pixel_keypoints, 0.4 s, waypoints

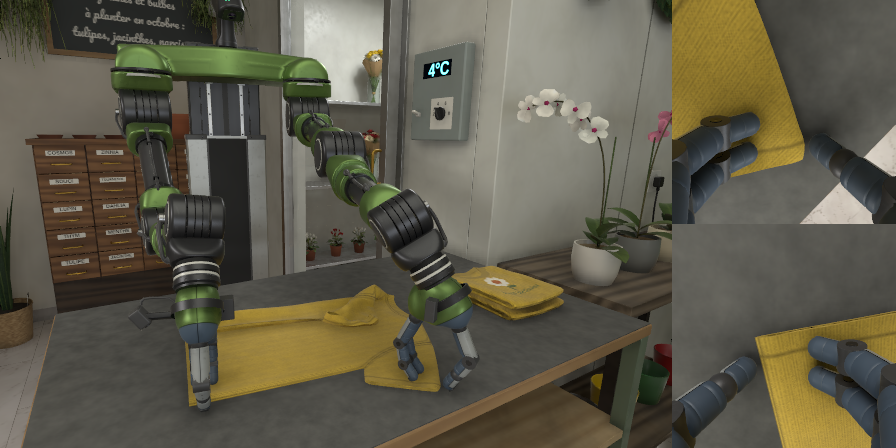R -186 228 566, -2 96 26, -29 -26 92, 35, tips 0 -28 146, 12 25 147, -12 24 147. L 144 224 603, -4 97 24, 84 16 -52, 34, tips 0 26 145, 12 -25 147, -12 -26 147. Base. Camera 1166, 1 -98 -22

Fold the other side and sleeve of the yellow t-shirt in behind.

R363628511369754529369726504t500506500i500492500m500491500 L598611509602728516578713504t500494500i500507500m500508500 B500500500
